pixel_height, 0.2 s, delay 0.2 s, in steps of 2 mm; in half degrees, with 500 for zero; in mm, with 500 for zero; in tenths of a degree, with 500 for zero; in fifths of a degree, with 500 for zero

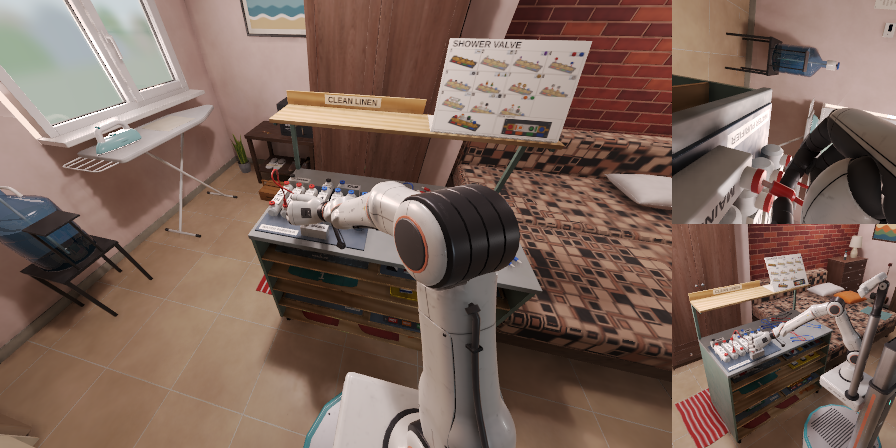R -125 580 683, -9 53 84, -99 1 -11, 0, tips 25 51 154, 26 80 157, 9 64 88, -14 62 79, -31 59 72. Base. Head 14 43. Camera 1541, 0 69 73, 100 0 0

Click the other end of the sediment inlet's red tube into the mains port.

R304212479500500500500t503519491i504480488m500500500r499500500l500500501 B500500500
